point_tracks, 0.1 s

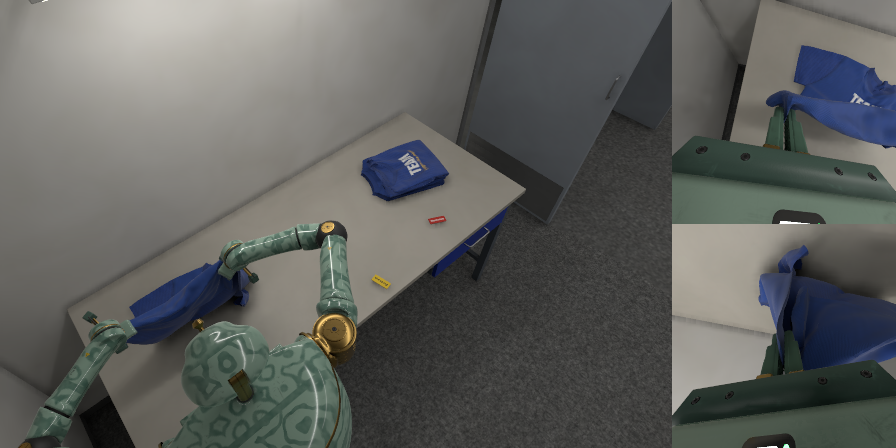R -356 143 1503, -30 24 92, -46 81 -36, 4. L -660 346 1348, -31 24 92, 77 -51 39, 4. Base. Camera 2342, -3 -63 -77
0: (233.2, 259.2, 1.392)
1: (232.1, 262.0, 1.508)
2: (228.2, 268.0, 1.499)
10: (112.1, 336.6, 1.238)
11: (122.0, 334.4, 1.353)
12: (114.3, 339.2, 1.343)
base: (0.000, 0.000, 0.000)

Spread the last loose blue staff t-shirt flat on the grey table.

0: (238.4, 266.5, 1.394)
1: (238.5, 271.7, 1.508)
2: (234.8, 277.2, 1.499)
10: (117.3, 344.8, 1.238)
11: (128.2, 345.4, 1.352)
12: (121.9, 349.5, 1.344)
